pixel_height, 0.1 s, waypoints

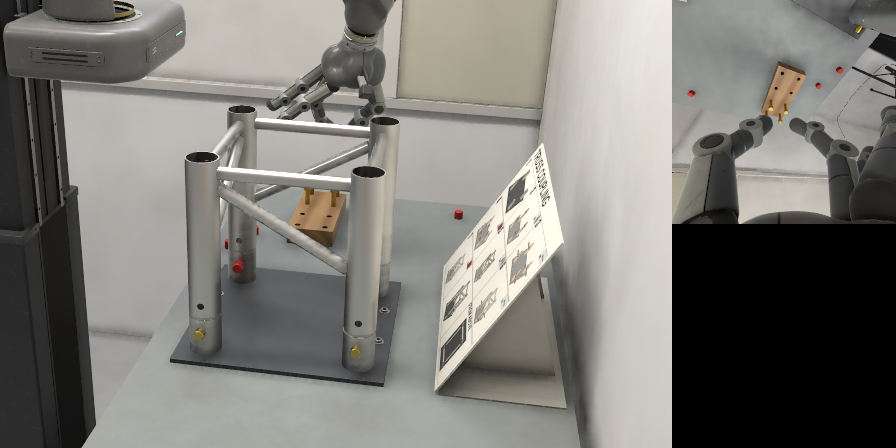R 27 516 1614, -15 94 32, -98 -9 -19, 22, tips 0 -28 175, 30 123 158, 0 17 176, -30 122 159. Base. Camera 775, 2 41 91, 100 -4 0

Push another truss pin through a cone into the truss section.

R339129238504497500508t500500501i500502499m500508502r500504496 B500500500
